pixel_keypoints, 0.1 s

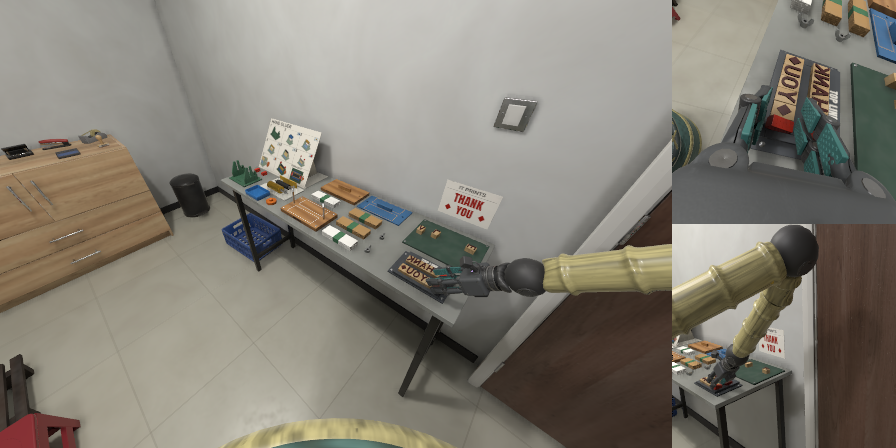R 317 176 745, -56 23 80, 66 -47 59, 41. Base. Camera 641, 0 -79 -61

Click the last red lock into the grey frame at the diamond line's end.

R640580500595594496605573504 B500500500
